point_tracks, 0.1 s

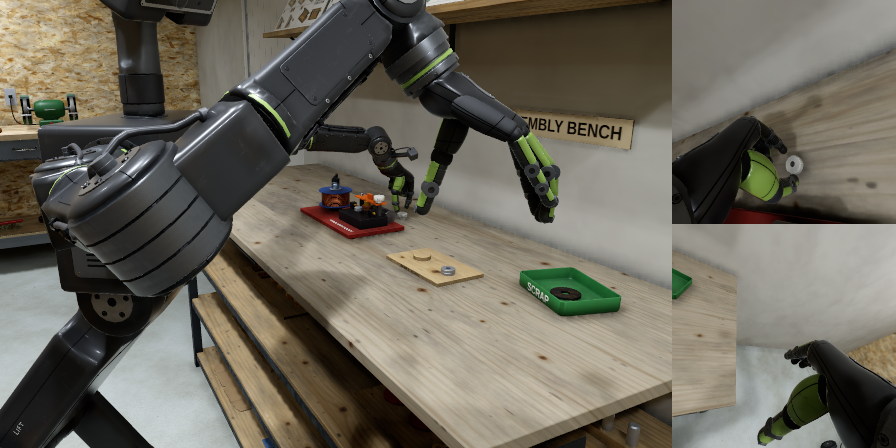R 150 -19 582, 1 96 27, 99 3 -13, 96, tips 15 -12 123, 21 106 124, 4 106 125, -13 107 122, -28 104 102. L 191 -53 1620, 1 96 27, -65 21 -73, 20, tips 15 -23 124, 15 -71 125, 7 -44 64, -10 -43 56, -22 -41 52. Base. Camera 435, -1 -96 -27
0: (487.3, 85.2, 0.549)
1: (423.1, 203.0, 0.589)
2: (537.7, 205.7, 0.574)
3: (0.015, -0.012, 0.123)
4: (0.021, 0.106, 0.124)
5: (0.004, 0.106, 0.125)
6: (-0.013, 0.107, 0.122)
7: (-0.028, 0.104, 0.102)
10: (402.2, 163.6, 1.587)
11: (397.3, 206.1, 1.605)
12: (405.0, 203.5, 1.634)
13: (0.015, -0.023, 0.124)
14: (0.015, -0.071, 0.125)
15: (0.007, -0.044, 0.064)
16: (-0.010, -0.043, 0.056)
17: (-0.022, -0.041, 0.052)
base: (0.000, 0.000, 0.000)

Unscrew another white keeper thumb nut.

0: (486.7, 85.0, 0.548)
1: (422.5, 203.0, 0.589)
2: (537.3, 205.6, 0.574)
10: (400.0, 152.2, 1.564)
11: (393.5, 195.5, 1.582)
12: (404.3, 193.0, 1.611)
13: (0.015, -0.018, 0.124)
14: (0.015, -0.075, 0.125)
15: (0.007, -0.044, 0.070)
16: (-0.010, -0.041, 0.063)
17: (-0.021, -0.039, 0.058)
